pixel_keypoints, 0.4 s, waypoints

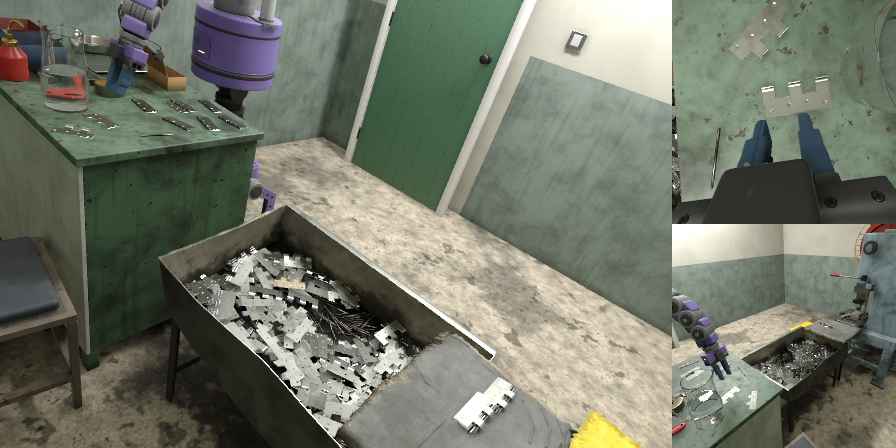R -606 -372 1253, -41 90 17, -83 -44 33, 30. Base. Camera 1344, 24 -83 -50

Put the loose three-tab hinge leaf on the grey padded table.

R273273498264340498252330498 B500500500
